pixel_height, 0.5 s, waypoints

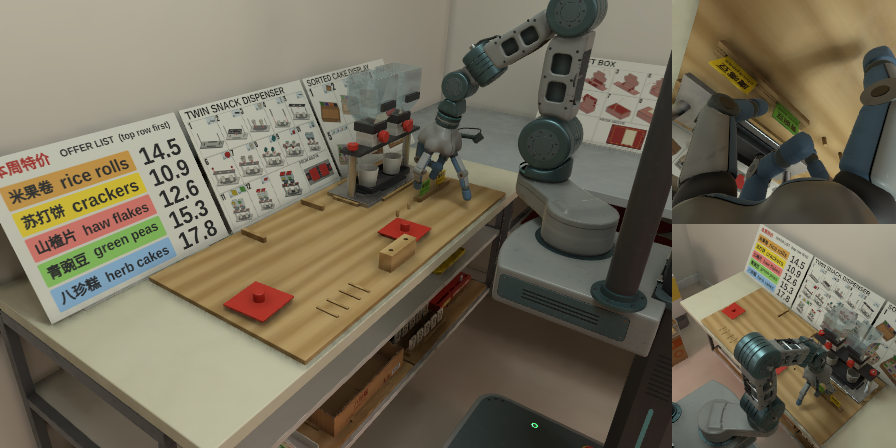R 247 543 1336, -19 97 14, -60 0 -80, 64, tips 0 -41 158, 118 0 142, 0 41 158, 23 0 105. Base. Camera 607, 1 45 89, 100 -2 0

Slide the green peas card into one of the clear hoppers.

R425180058500500500500i508500494m500501500r500500493 B500500500
